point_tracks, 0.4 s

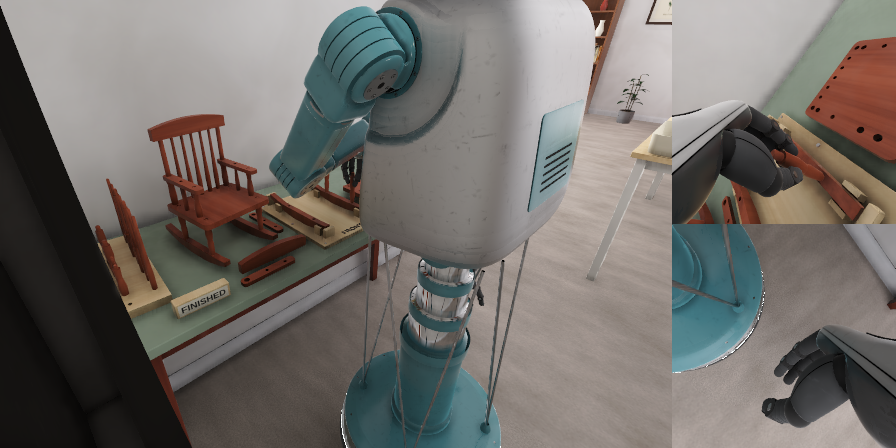R 450 258 1166, 50 87 -3, -56 34 76, 30, tips 15 24 124, 21 69 125, 4 69 125. L 51 -133 1103, -6 86 51, 47 48 -74, 11, tips 15 -33 124, 24 -60 125, 6 -57 124. Base. Camera 1260, 0 -87 -49
0: (454.9, 270.2, 1.170)
1: (480.1, 301.0, 1.148)
2: (467.1, 303.6, 1.185)
3: (0.015, 0.024, 0.124)
4: (0.021, 0.069, 0.125)
5: (0.004, 0.069, 0.125)
10: (355.0, 142.0, 1.042)
11: (354.0, 181.8, 1.092)
12: (349.0, 177.9, 1.115)
13: (0.015, -0.033, 0.124)
14: (0.024, -0.060, 0.125)
15: (0.006, -0.057, 0.124)
base: (0.000, 0.000, 0.000)

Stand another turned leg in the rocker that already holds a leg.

0: (454.9, 270.1, 1.170)
1: (480.1, 301.0, 1.148)
2: (467.1, 303.6, 1.185)
5: (0.004, 0.070, 0.125)
10: (354.9, 142.7, 1.042)
11: (355.0, 183.4, 1.087)
12: (347.7, 177.7, 1.120)
13: (0.015, -0.026, 0.124)
14: (0.024, -0.068, 0.125)
15: (0.006, -0.066, 0.125)
